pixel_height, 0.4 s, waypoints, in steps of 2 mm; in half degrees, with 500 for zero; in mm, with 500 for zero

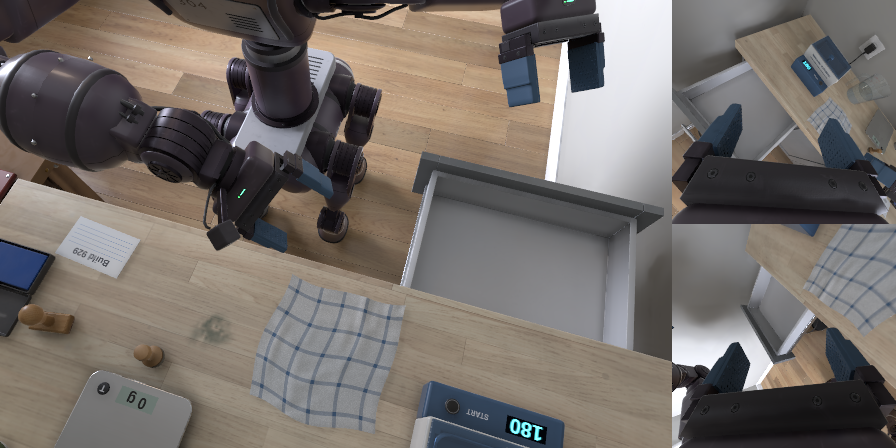R -61 536 264, 78 59 -23, -62 64 -45, 94. L 249 416 367, 20 59 -78, -89 -23 -40, 94. Camera 1625, -2 91 42, 100 2 0

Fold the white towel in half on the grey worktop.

R282246531459490543500 L555086605
